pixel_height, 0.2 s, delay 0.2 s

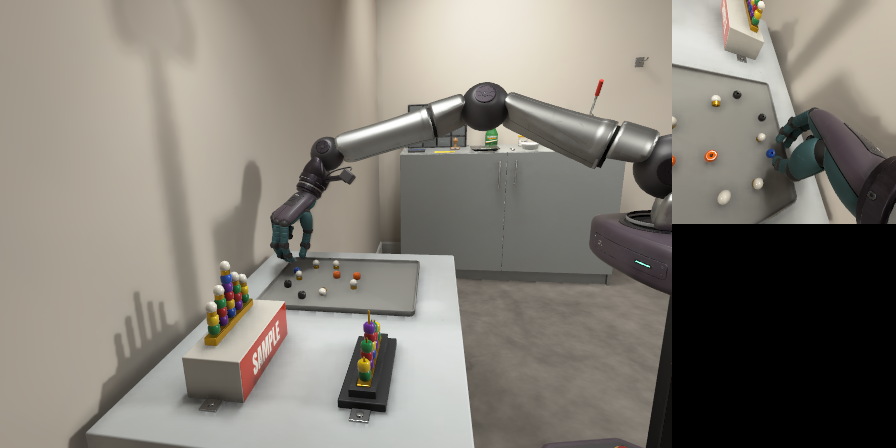R -103 316 932, 0 100 0, -77 0 -63, 20, tips 15 29 124, 24 64 125, 6 64 126, -10 40 66, -21 39 59. Base. Camera 365, -1 26 97, 100 5 0

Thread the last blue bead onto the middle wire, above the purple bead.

R295265021500500500501t500500500i500500500m500500500r500500500l499500499 B500500500
